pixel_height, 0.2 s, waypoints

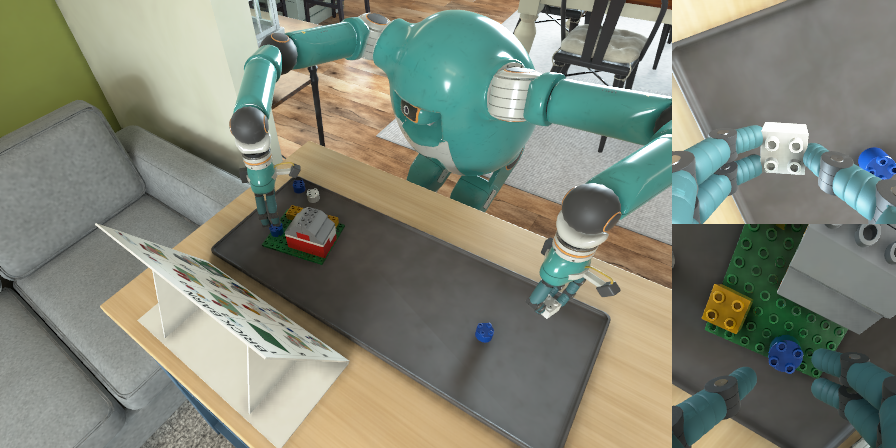R -206 699 713, 1 100 -3, 8 -3 -100, 39, tips 0 -28 145, 12 28 147, -12 27 146. L 326 695 439, 1 100 0, -85 1 -53, 25, tips 0 21 144, 12 -21 146, -12 -21 146. Base. Camera 775, -6 72 69, 100 8 0

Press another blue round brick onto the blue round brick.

R271204093500500500501t500499500i500501500m500501500 L510284092500515500485t500470485i500526489m500525489 B500500500
